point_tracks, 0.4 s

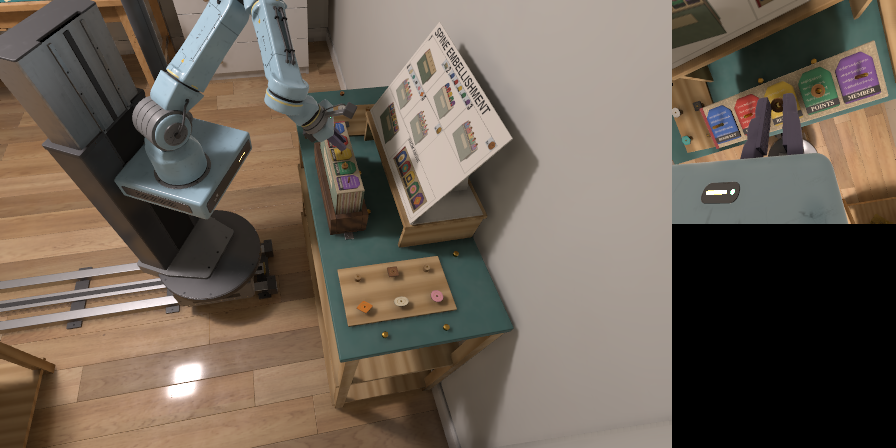R 12 -197 934, 61 43 66, 1 83 -56, 15. Base. Camera 1670, 4 -55 -83
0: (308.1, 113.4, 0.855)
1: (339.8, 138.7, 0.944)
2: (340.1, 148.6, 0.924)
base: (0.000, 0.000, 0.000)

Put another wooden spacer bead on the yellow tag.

0: (308.2, 118.7, 0.867)
1: (339.6, 143.9, 0.954)
2: (339.9, 152.2, 0.938)
